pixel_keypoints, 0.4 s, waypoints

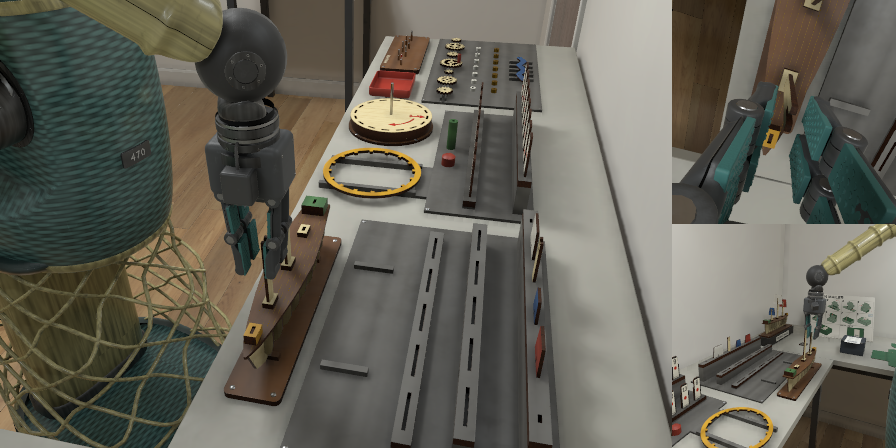R -86 32 722, 2 83 56, 97 11 -19, 22. Base. Camera 591, -1 -83 -56

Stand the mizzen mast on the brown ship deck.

R451312448 B500500500
